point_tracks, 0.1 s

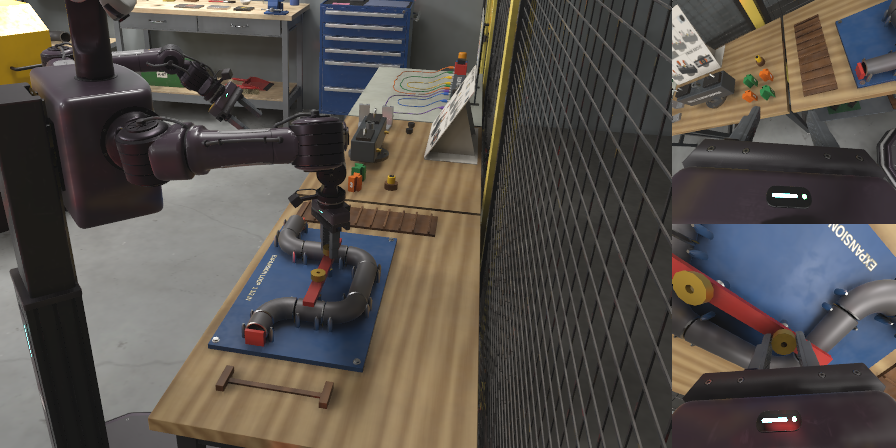R -15 61 1524, -2 89 45, -47 -41 78, 33. L -246 -300 1864, 75 57 34, -31 75 -58, 67. Base. Camera 818, 2 -89 -45
0: (329.5, 203.0, 1.469)
1: (333.7, 253.2, 1.503)
2: (323.6, 243.5, 1.545)
10: (218.2, 94.9, 1.823)
11: (245.5, 130.9, 1.839)
12: (257.0, 111.3, 1.889)
base: (0.000, 0.000, 0.000)

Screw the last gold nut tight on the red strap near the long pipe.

0: (329.6, 203.0, 1.469)
1: (335.1, 254.7, 1.496)
2: (322.6, 242.1, 1.550)
10: (218.2, 94.9, 1.823)
11: (245.4, 130.8, 1.839)
12: (257.0, 111.2, 1.889)
base: (0.000, 0.000, -0.001)
